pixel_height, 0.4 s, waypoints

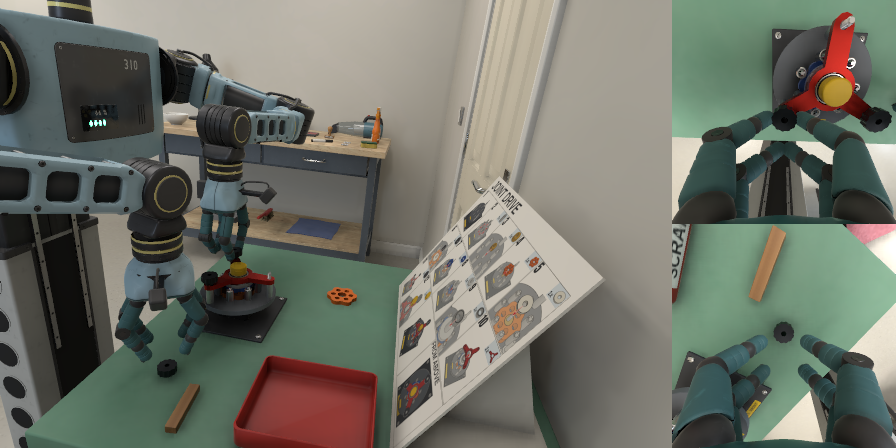R -209 358 453, 0 100 0, -93 0 -38, 33, tips 19 -25 131, 19 25 131, -19 24 131, -19 -24 131. L -179 303 654, -1 100 0, -15 0 -99, 20, tips 18 18 131, 19 -18 131, -19 -6 127, -19 6 127. Base. Camera 403, 3 34 94, 100 -9 0

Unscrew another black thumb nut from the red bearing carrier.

R166339044500500500500t500500500i500500500m500500500r500500500 L224249099500457499498t500501500i500499500m500499500r500501500 B500500500
